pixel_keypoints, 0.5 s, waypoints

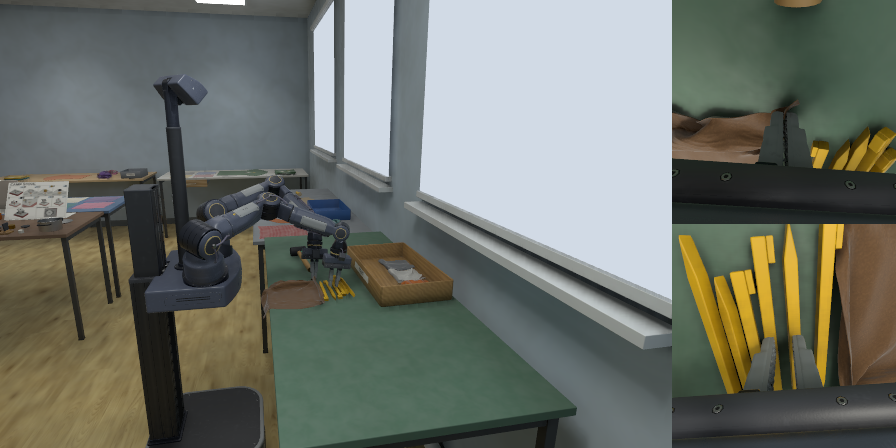R -11 246 1684, -14 97 21, -96 -9 -27, 16. L -97 228 1790, -3 99 -11, 97 5 22, 2. Base. Camera 688, 0 -97 -25

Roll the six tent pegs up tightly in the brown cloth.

R501548500501589501492588501 L478535500478576499476576501 B500500500
